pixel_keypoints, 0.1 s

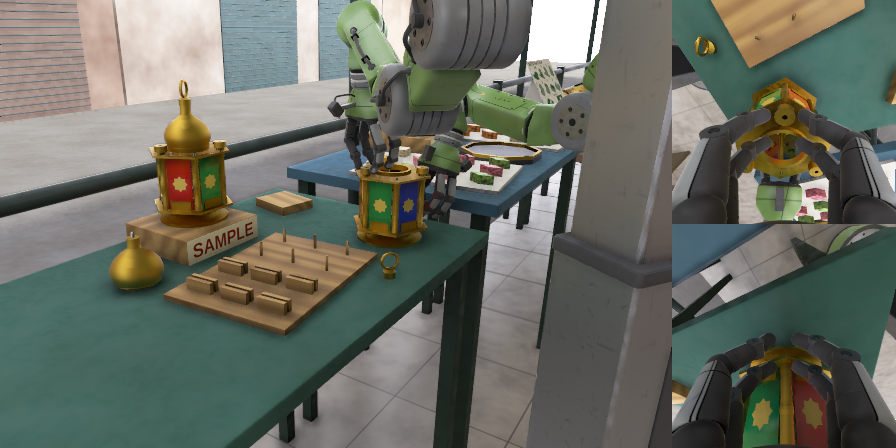R 191 -30 1214, -32 94 12, 55 29 -78, 16, tips 19 -16 146, 18 16 147, -18 17 146, -18 -16 146. L 73 -121 1096, 10 91 40, -58 -27 77, 30, tips 19 23 147, 18 -23 147, -18 -23 147, -18 23 146. Base. Camera 422, 0 -94 -34

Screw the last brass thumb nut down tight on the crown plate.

R604405500580480501591486501t500500500i500500500m500505503r500499501 L530318501522405496543409515t500501500i500500500m500501499r500500500 B500500500
